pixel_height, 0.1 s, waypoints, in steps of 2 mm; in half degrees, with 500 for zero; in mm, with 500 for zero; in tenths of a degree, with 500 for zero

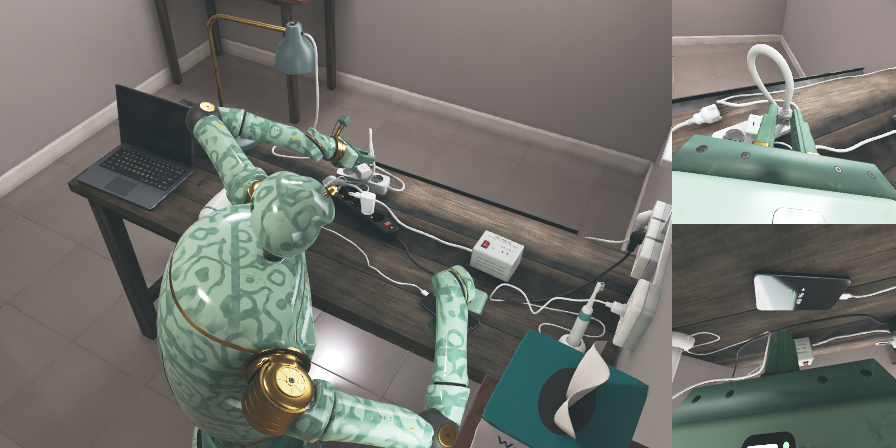R 288 1123 896, 30 82 49, -86 1 51, 0. L 76 1076 1387, 72 55 43, 51 0 -86, 20. Base. Camera 2029, -1 70 72, 100 2 0

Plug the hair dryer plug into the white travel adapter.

R464299453 L361156467505498491481 B500500500
